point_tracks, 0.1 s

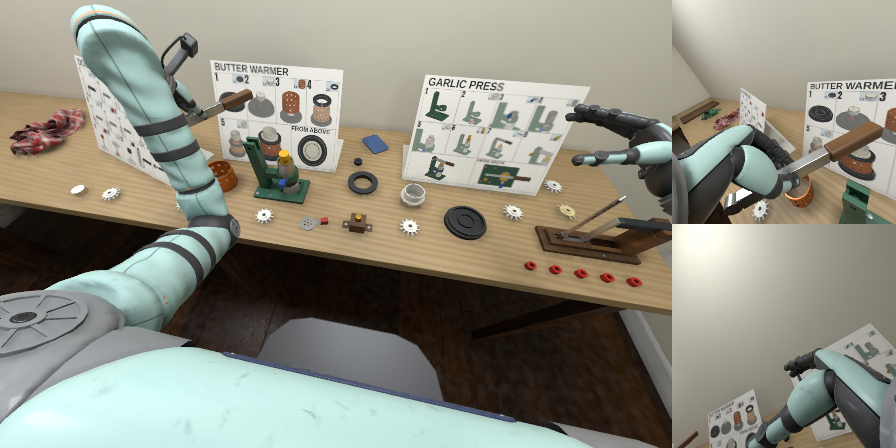R 331 -121 302, -89 -30 33, 42 -81 40, 81, tips 13 -10 103, 18 89 104, 3 90 105. L -299 -244 491, 28 23 93, 77 52 -37, 7, tips 12 -29 104, 17 -48 105, 3 -49 105. Base. Camera 1456, -1 -56 -83
0: (708.6, 151.1, 0.263)
1: (581.2, 159.4, 0.282)
2: (579.7, 110.8, 0.322)
3: (0.013, -0.010, 0.103)
4: (0.018, 0.089, 0.104)
5: (0.003, 0.090, 0.105)
10: (138.5, 62.8, 0.380)
11: (202.0, 113.9, 0.487)
12: (195.4, 109.7, 0.496)
13: (0.012, -0.029, 0.104)
14: (0.017, -0.048, 0.105)
15: (0.003, -0.049, 0.105)
base: (0.000, 0.000, 0.000)

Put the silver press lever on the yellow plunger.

0: (708.9, 151.2, 0.263)
1: (581.6, 159.4, 0.282)
2: (580.0, 110.8, 0.323)
10: (130.4, 34.3, 0.355)
11: (199.1, 96.2, 0.459)
12: (195.3, 92.6, 0.468)
13: (0.014, -0.045, 0.099)
14: (0.017, -0.037, 0.101)
15: (0.004, -0.045, 0.103)
